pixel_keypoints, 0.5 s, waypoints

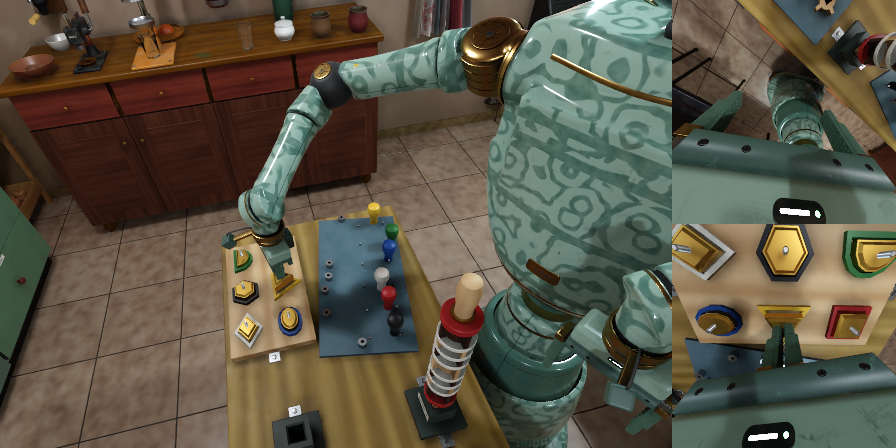R -132 111 948, 6 70 71, -46 -61 65, 5. L 358 233 574, 3 72 69, -63 -52 58, 110. Base. Camera 810, -6 -71 -70

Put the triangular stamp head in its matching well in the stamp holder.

R435520504444576506443568501 L791680500 B500500500
